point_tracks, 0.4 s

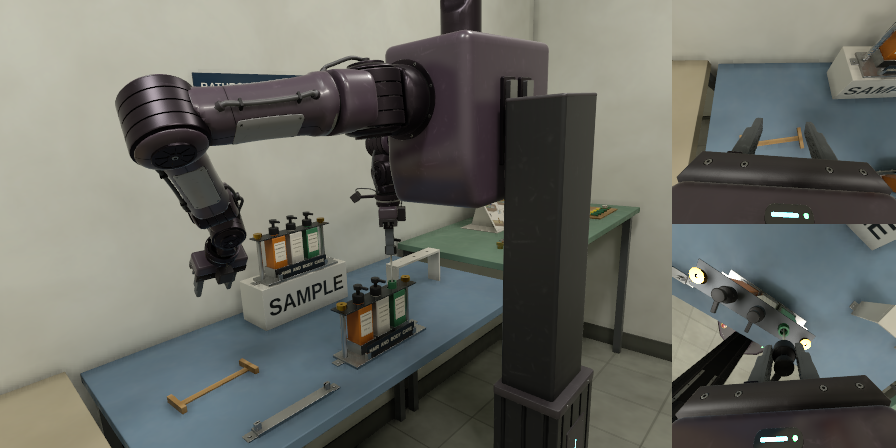R 148 66 1192, 7 97 22, 15 -23 96, 31. L -281 144 1005, -32 65 69, 82 -18 55, 60. Base. Camera 589, -7 -97 -22
0: (387.2, 203.9, 1.165)
1: (388.9, 249.9, 1.168)
2: (389.5, 244.6, 1.217)
10: (219.5, 254.1, 0.923)
11: (228.9, 281.4, 1.027)
12: (195.1, 290.3, 0.983)
base: (0.000, 0.000, 0.000)

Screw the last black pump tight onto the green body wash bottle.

0: (388.4, 227.7, 1.181)
1: (390.1, 272.8, 1.186)
2: (390.1, 267.4, 1.229)
10: (219.4, 254.1, 0.923)
11: (228.8, 281.4, 1.027)
12: (195.1, 290.3, 0.983)
